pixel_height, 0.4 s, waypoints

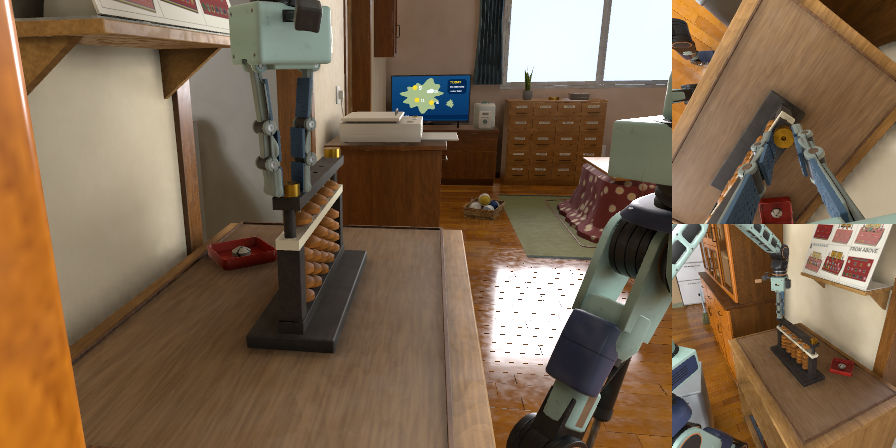R -58 118 625, 0 100 -1, -77 0 -64, 25. Base. Camera 339, 0 27 96, 100 2 0

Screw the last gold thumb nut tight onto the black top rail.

R287174221500610500491 B500500500
